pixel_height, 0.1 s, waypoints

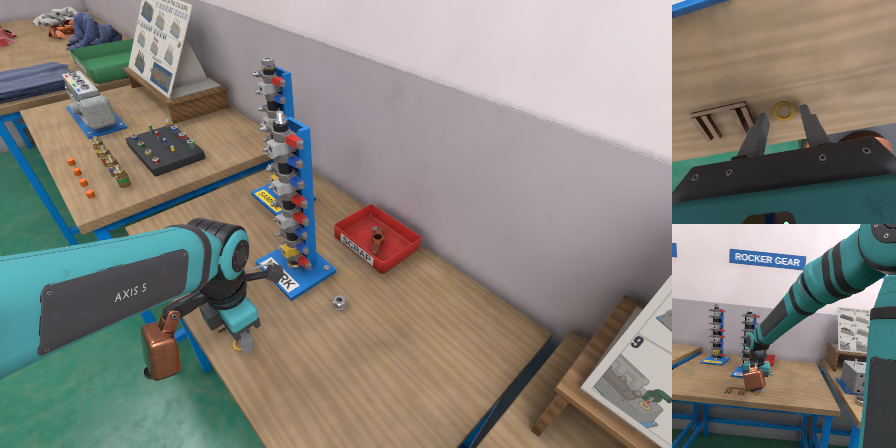R -178 610 391, 0 100 0, 65 0 -76, 44. Base. Camera 633, 0 65 76, 100 0 0

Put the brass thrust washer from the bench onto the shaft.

R239339014501500500500
